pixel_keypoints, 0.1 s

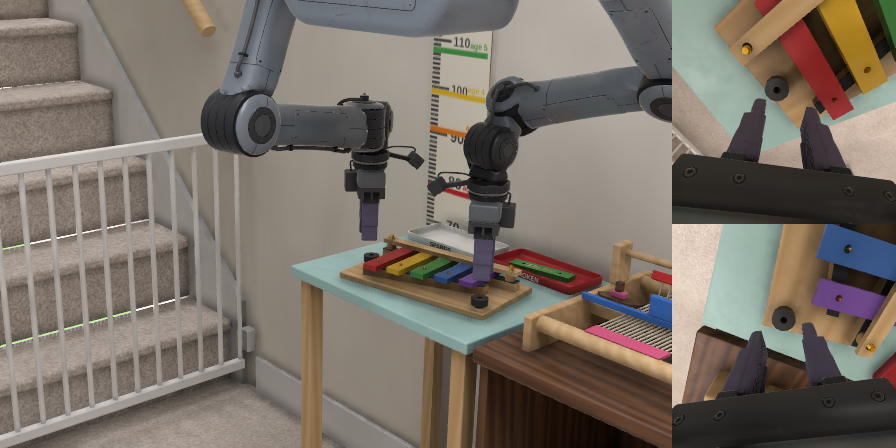R 246 74 1571, -1 96 30, 25 -28 93, 38. L 60 11 1763, -2 95 30, 6 30 -95, 38. Base. Camera 622, 1 -95 -30

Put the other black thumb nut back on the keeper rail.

R648473503641584503647567502 L534422504533521505533507505 B500500500
